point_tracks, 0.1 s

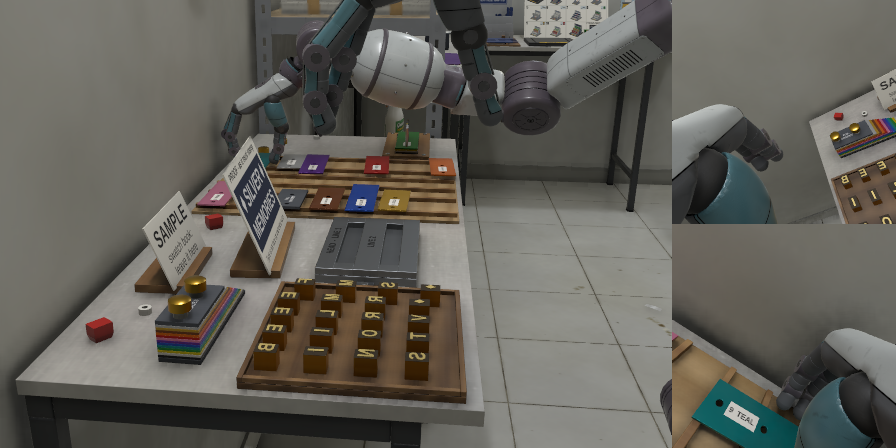R -161 -142 1541, -3 94 34, -99 -6 10, 50, tips 21 23 153, 30 93 155, 6 93 154. L 61 -100 648, 1 94 34, 100 -2 4, 119, tips 22 14 152, 30 -130 154, 6 -130 154. Base. Camera 415, 0 -94 -34
0: (255.4, 94.6, 1.501)
1: (272.7, 154.3, 1.537)
2: (239.1, 152.4, 1.544)
3: (0.021, 0.023, 0.153)
4: (0.030, 0.093, 0.155)
5: (0.006, 0.093, 0.154)
10: (410.6, -41.4, 0.607)
11: (486.8, 105.6, 0.651)
12: (325.6, 108.0, 0.645)
13: (0.022, 0.014, 0.152)
14: (0.030, -0.130, 0.154)
15: (0.006, -0.130, 0.154)
base: (0.000, 0.000, 0.000)

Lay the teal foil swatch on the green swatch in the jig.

0: (255.8, 98.3, 1.503)
1: (273.0, 157.8, 1.540)
2: (239.4, 155.9, 1.547)
4: (0.030, 0.093, 0.154)
10: (411.3, -41.7, 0.608)
11: (487.2, 105.5, 0.652)
12: (326.1, 107.6, 0.645)
